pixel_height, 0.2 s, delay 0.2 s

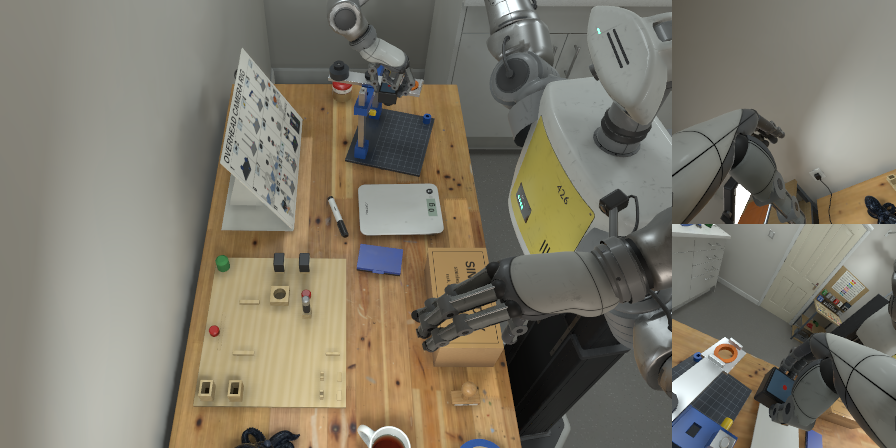R 129 935 1100, 3 100 -1, 97 -3 -23, 39, tips 14 22 134, 26 77 135, 7 77 135, -11 46 60. L 145 570 280, -48 87 -11, 86 49 15, 104, tips 9 10 133, 25 -112 135, 6 -113 135, -11 -113 131. Base. Camera 1229, 0 81 59, 100 0 0

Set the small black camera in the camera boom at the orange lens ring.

R408062303501504499485t502531491i498484496m499485494r500499501 L469324659 B500500500
